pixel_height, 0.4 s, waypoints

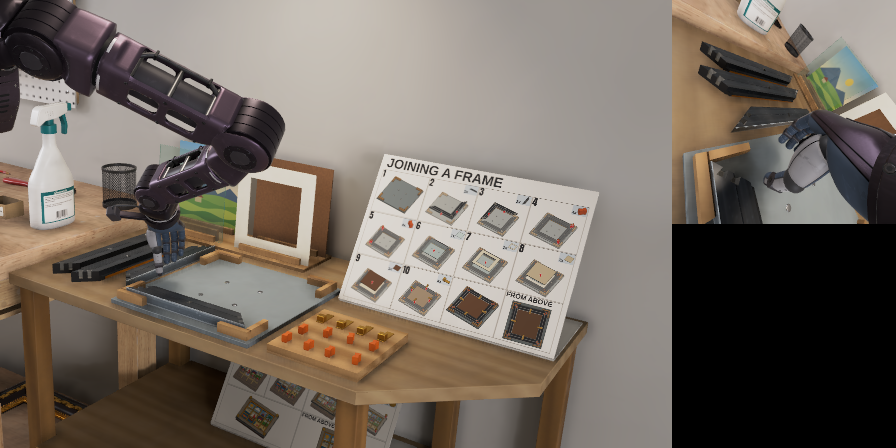R -298 532 1408, 5 100 3, -13 -2 99, 42, tips 13 12 104, 18 67 105, 4 67 105, -11 67 102, -23 68 92. Base. Camera 585, 2 29 96, 100 -6 0

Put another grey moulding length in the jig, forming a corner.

R138245054497434503501t500500500i500500500m500500500r500499500l500500500 B500500500
